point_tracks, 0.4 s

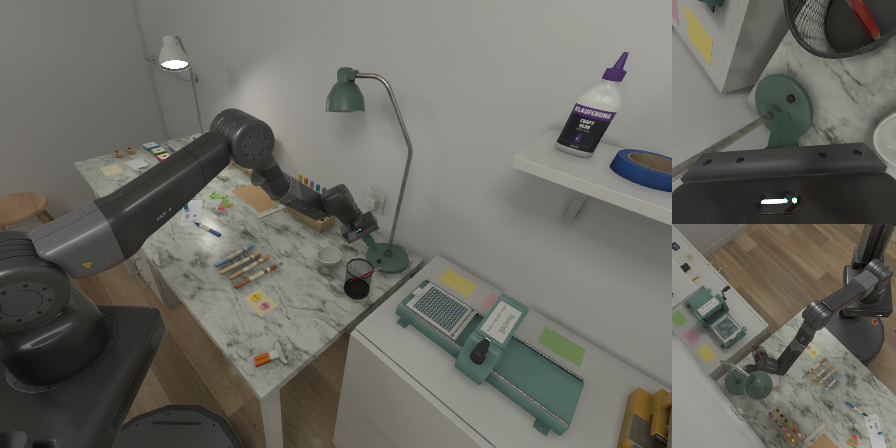R 124 74 1074, 52 65 55, -85 46 26, 0. Camera 774, 7 -80 -60
0: (354.7, 221.6, 1.009)
1: (375.1, 243.9, 1.072)
2: (369.8, 246.6, 1.077)

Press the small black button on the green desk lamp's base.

0: (354.9, 222.3, 1.010)
1: (375.5, 244.4, 1.073)
2: (370.2, 247.1, 1.079)
